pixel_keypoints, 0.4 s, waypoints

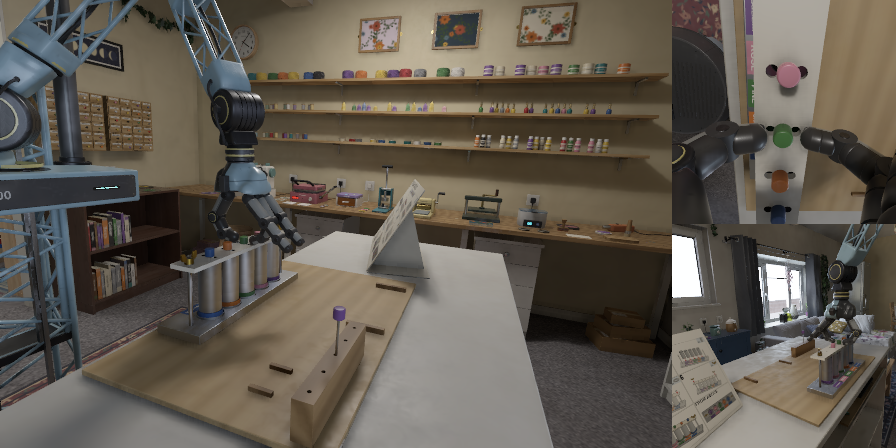R -204 40 797, -1 97 23, 93 9 -35, 29, tips 0 -27 157, 30 120 161, 0 25 160, -30 123 158. Base. Camera 369, 5 -98 -21

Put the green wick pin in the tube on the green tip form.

R409426470401508472422511469t500500500i500502497m500500500r500502498 B500500500
